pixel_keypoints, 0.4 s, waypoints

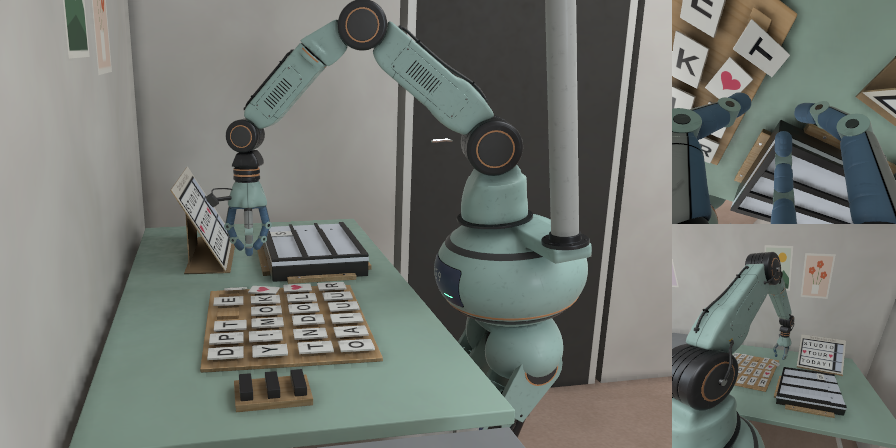R -201 48 1518, 0 98 22, -15 -21 96, 40, tips 0 -43 147, 18 10 147, -18 10 147. Base. Camera 541, 0 -97 -26

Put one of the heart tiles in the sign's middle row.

R411453500413535497412525502t500499500i503501500m497503500 B500500500
